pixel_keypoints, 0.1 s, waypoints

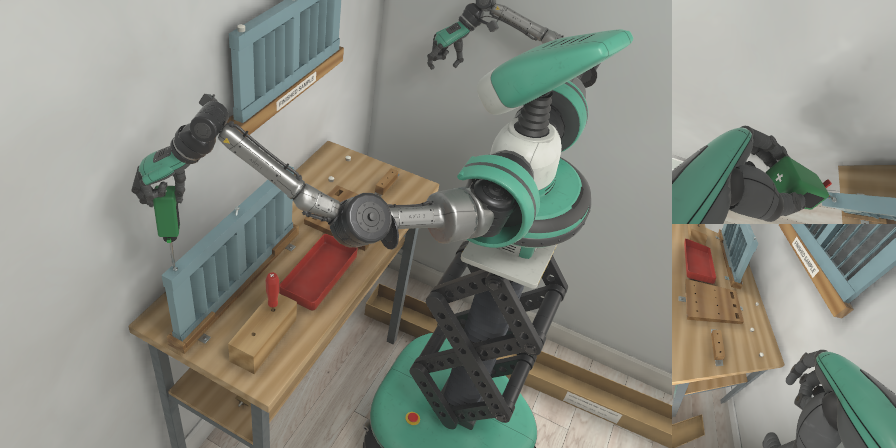R 333 -487 2000, -6 73 68, -96 14 -23, 41, tips 16 9 116, 15 85 118, 6 43 74, -9 40 66, -21 39 59. L -334 -53 1269, -5 72 70, 100 4 3, 35, tips 19 -24 127, 23 -75 127, 3 -74 126, -10 -40 66, -22 -40 59. Base. Camera 1291, 6 -73 -68

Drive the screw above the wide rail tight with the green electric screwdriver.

R613210500613263499598265500t500501500i500499500m500500500r500500500l500500500 L321389503340462502319461502t501462488i499519495m501516495r500501499l500499499 B500500500
